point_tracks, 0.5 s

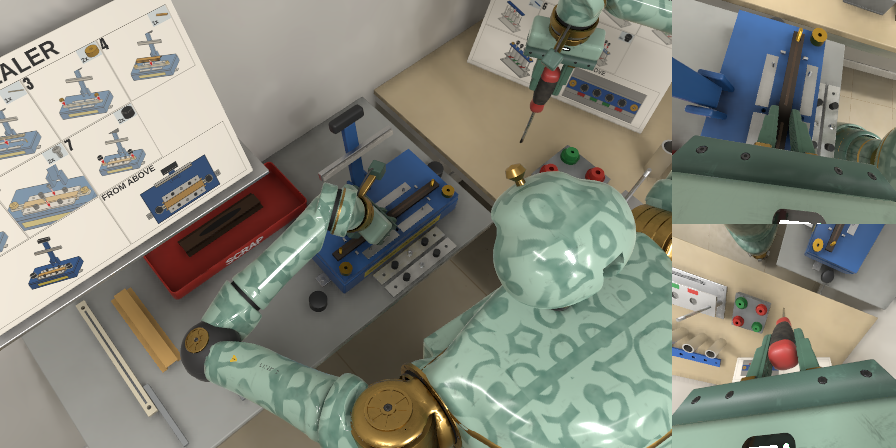R 362 -240 1066, 0 49 87, -95 -26 15, 29. L 94 -12 1181, 47 5 88, 64 67 -38, 17. Base. Camera 1096, 1 -49 -87
0: (568.0, 30.2, 0.961)
1: (559.3, 86.6, 1.062)
2: (530.9, 80.1, 1.070)
10: (356.8, 212.4, 1.075)
11: (390.6, 223.0, 1.174)
12: (377.7, 210.2, 1.188)
base: (0.000, 0.000, 0.000)

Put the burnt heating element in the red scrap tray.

0: (568.0, 30.1, 0.961)
1: (551.0, 84.6, 1.064)
2: (539.1, 81.8, 1.067)
10: (355.8, 205.4, 1.048)
11: (387.1, 212.9, 1.151)
12: (380.1, 205.6, 1.158)
